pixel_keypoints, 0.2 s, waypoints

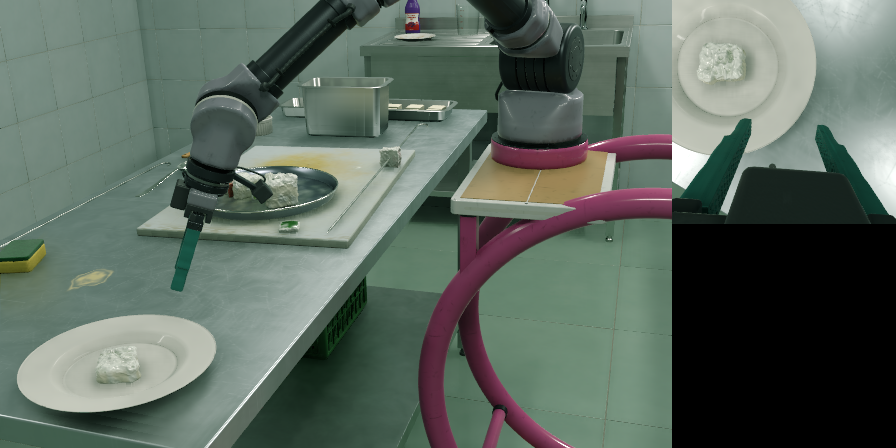R -229 71 1204, -31 91 28, -11 -33 94, 64. Camera 1436, -5 -94 -34

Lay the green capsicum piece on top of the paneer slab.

R385442540364564544367535538
